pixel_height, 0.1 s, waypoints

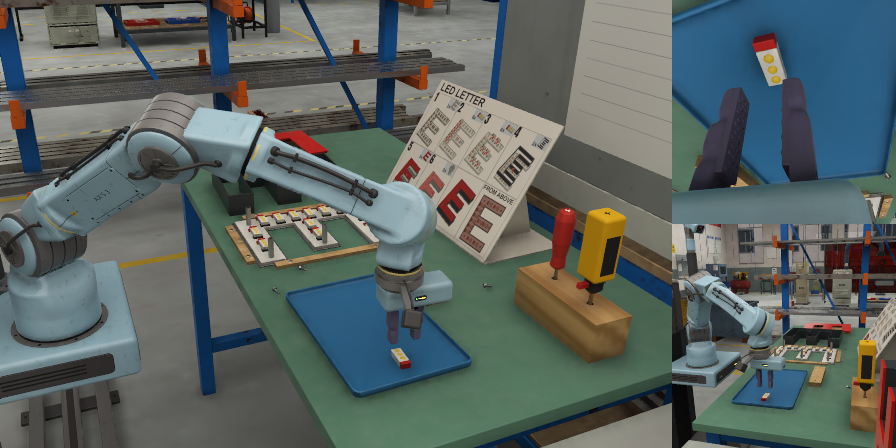R 94 564 822, 1 100 0, -95 1 -32, 25. Base. Camera 622, 0 42 91, 100 -1 0

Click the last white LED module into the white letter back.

R395336054500500500500 B500500500
